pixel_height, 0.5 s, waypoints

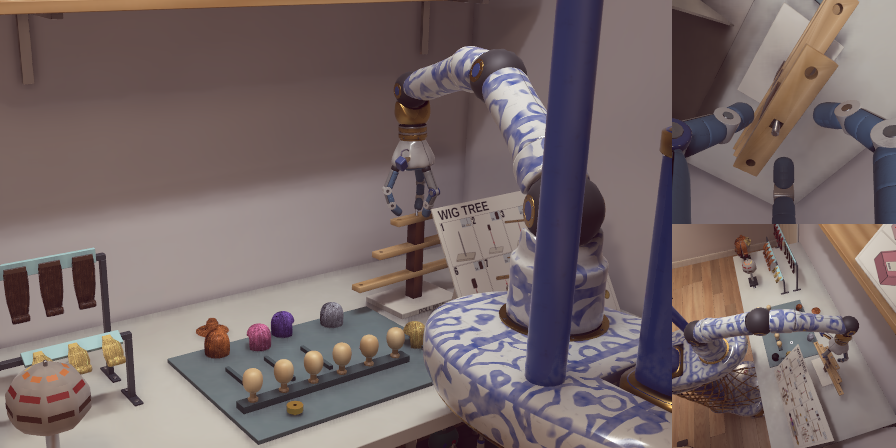R 172 532 1794, 5 100 -3, -64 6 77, 52, tips 0 -34 146, 29 17 146, -29 17 147. Base. Camera 747, 0 30 95, 100 -1 0

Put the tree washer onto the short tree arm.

R414192248500500500501t500500500i500500500m500500500 B500500500
